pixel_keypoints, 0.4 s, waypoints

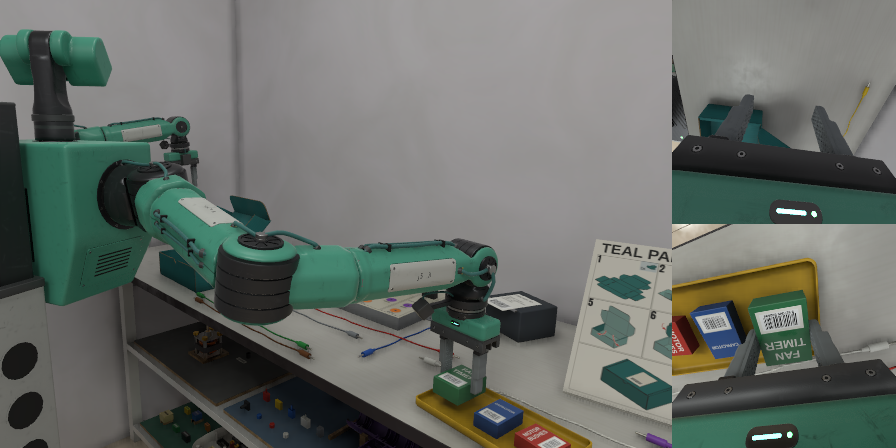R 217 268 849, -1 98 20, -60 -16 78, 55. L -548 -141 1769, 4 97 26, 72 -21 66, 68. Base. Camera 1254, 1 -98 -19

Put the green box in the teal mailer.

R610568526622674529592654522 L345391500 B500500500
